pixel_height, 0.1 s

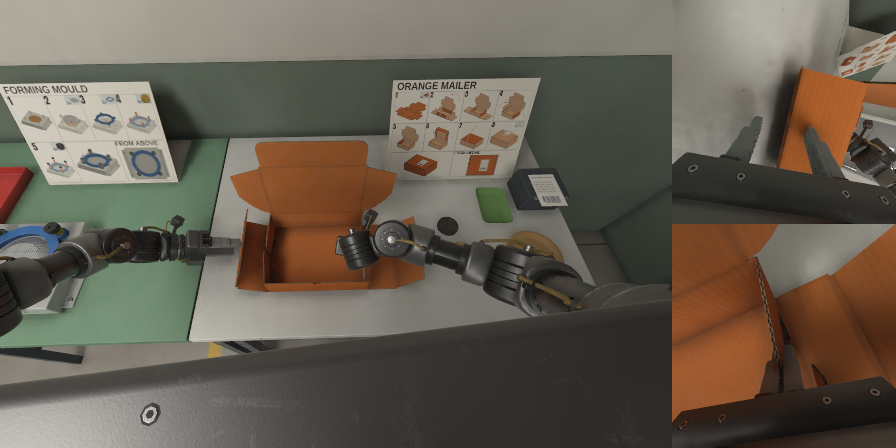R 63 764 366, 7 89 46, 99 1 -16, 2. L -283 743 354, 83 51 24, 52 -85 1, 56. Base. Head -7 60. Camera 791, 0 87 50, 100 0 0

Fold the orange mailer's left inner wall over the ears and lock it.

R358247019501500499498 L239243063500501492506 B500500500 E499500
